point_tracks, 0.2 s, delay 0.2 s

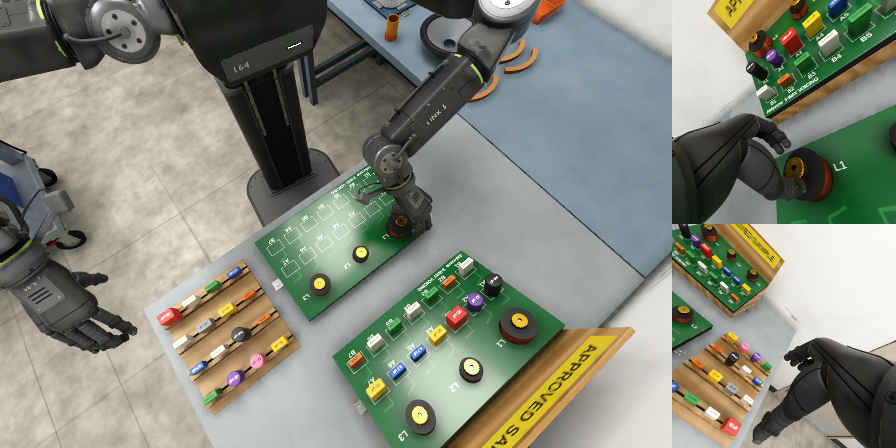R -331 121 451, 2 35 94, 60 74 -29, 81, tips 13 -10 103, 18 89 104, 3 90 105, -11 90 102, -24 88 86. L 164 -4 698, 2 35 94, -81 -54 22, 41, tips 13 -10 104, 20 -64 105, 6 -64 105, -9 -34 55, -18 -33 50. Base. Camera 702, -2 -35 -94
0: (37.7, 293.1, 0.339)
1: (100.6, 277.3, 0.465)
2: (126.9, 332.6, 0.436)
3: (0.013, -0.010, 0.103)
4: (0.018, 0.089, 0.104)
5: (0.003, 0.090, 0.105)
6: (-0.011, 0.090, 0.102)
7: (-0.024, 0.088, 0.086)
10: (418.3, 199.3, 0.586)
11: (394.7, 214.1, 0.705)
12: (417.7, 228.4, 0.691)
13: (0.013, -0.010, 0.104)
14: (0.020, -0.064, 0.105)
15: (0.006, -0.064, 0.105)
16: (-0.009, -0.034, 0.055)
17: (-0.018, -0.033, 0.050)
base: (0.000, 0.000, 0.000)

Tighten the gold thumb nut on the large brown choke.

0: (37.9, 293.0, 0.338)
1: (100.8, 277.1, 0.465)
2: (127.2, 332.5, 0.435)
10: (428.7, 203.5, 0.582)
11: (404.8, 218.6, 0.700)
12: (424.9, 231.1, 0.688)
13: (0.012, -0.019, 0.104)
17: (-0.018, -0.033, 0.049)
